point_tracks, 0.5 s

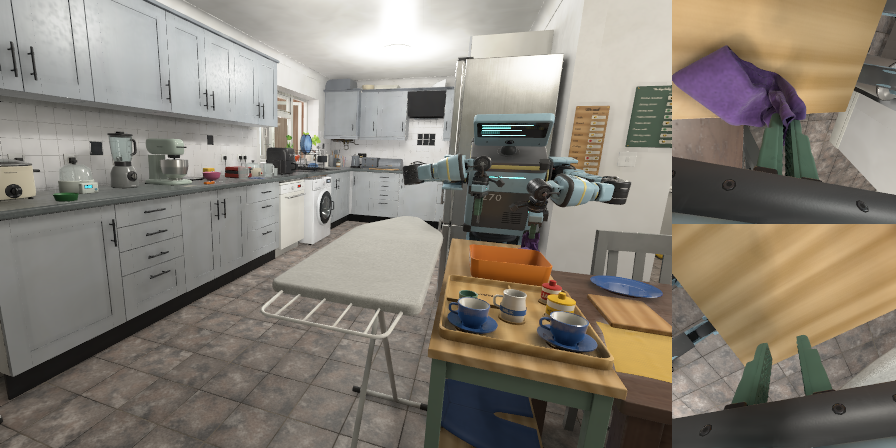R 619 -52 1540, -3 98 21, -58 15 -80, 27. L 812 45 1462, 14 86 50, 41 -51 76, 5. Base. Camera 1207, 3 -98 -20
0: (479.7, 183.6, 1.515)
1: (478.0, 210.4, 1.559)
2: (475.3, 211.8, 1.521)
10: (535.0, 208.5, 1.402)
11: (530.8, 232.3, 1.472)
12: (530.9, 235.5, 1.453)
base: (0.000, 0.000, 0.000)

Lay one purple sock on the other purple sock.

0: (479.7, 183.6, 1.515)
1: (478.1, 210.5, 1.559)
2: (475.3, 211.8, 1.521)
10: (534.0, 221.6, 1.371)
11: (530.3, 241.4, 1.456)
12: (529.8, 248.8, 1.424)
